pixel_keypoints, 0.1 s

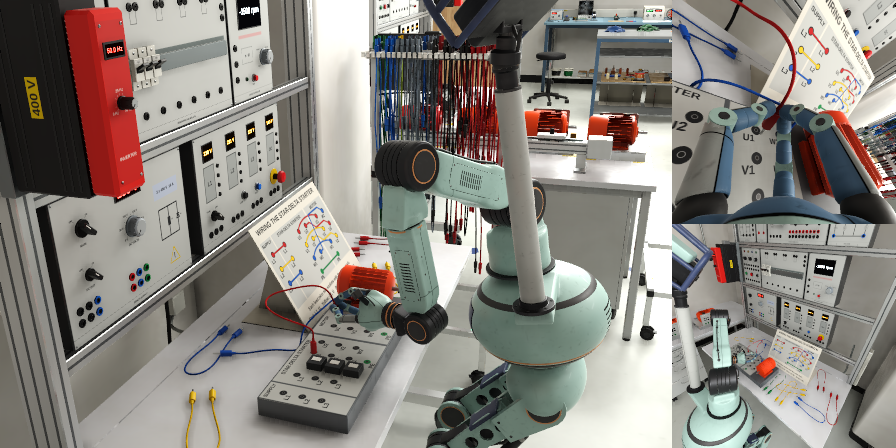R 10 192 1642, -74 -9 67, 62 -48 62, 4, tips 0 -20 146, 4 0 146, -5 3 147. Base. Camera 881, -3 -93 -36

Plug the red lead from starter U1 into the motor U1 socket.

R540633506497625503505614507t500513494i479491485m521488484 B500500500
